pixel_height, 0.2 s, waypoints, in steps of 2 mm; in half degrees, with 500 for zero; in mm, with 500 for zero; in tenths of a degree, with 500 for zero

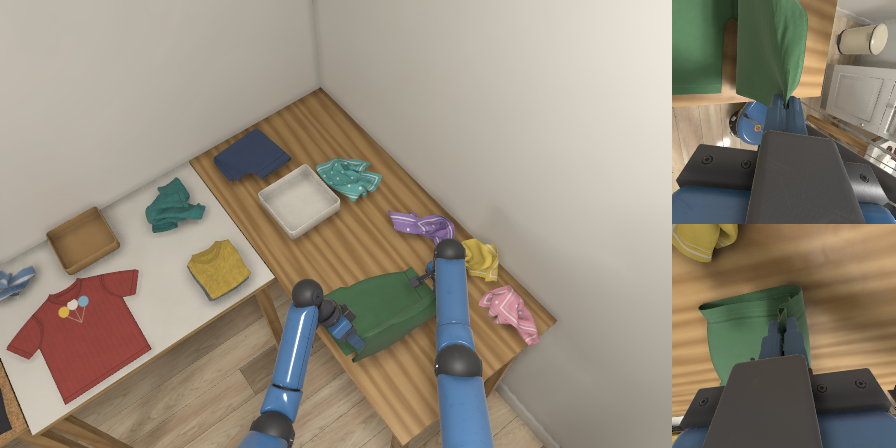R 223 1475 674, 0 100 0, 56 0 -83, 8. L -11 1407 503, 51 82 -24, 43 -49 -76, 4. Base. Camera 2378, -4 85 52, 100 5 0

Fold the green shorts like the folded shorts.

R439290452500500500497 L357342486500500500502 B500500500
